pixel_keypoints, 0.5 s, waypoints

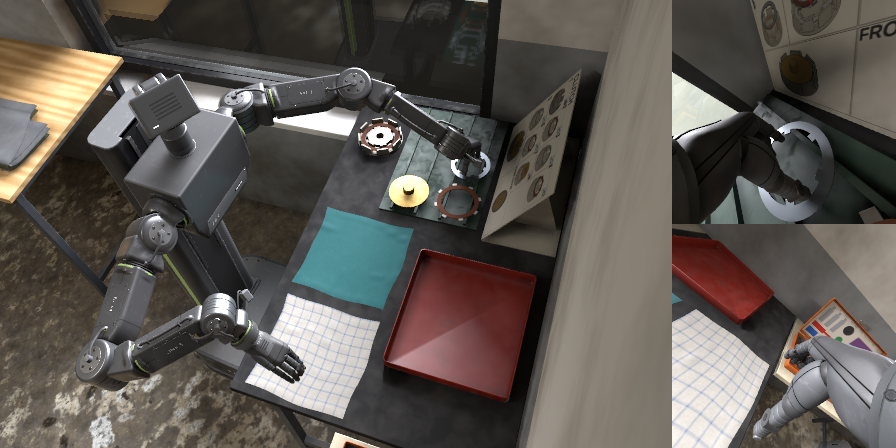R -119 300 1347, 14 56 81, 90 28 -34, 81, tips 13 -10 103, 18 89 104, 3 90 105, -11 90 102, -24 88 86. L 390 -174 1773, 14 57 81, -58 71 -39, 45, tips 13 0 106, 13 -78 107, 5 -37 63, -8 -34 55, -18 -33 51. Base. Camera 1422, -14 -56 -81

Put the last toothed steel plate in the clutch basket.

R433668500426690500465714500 L635359490624419487642385494t501521492i500476490m500499500r500500500l500501500 B500500500
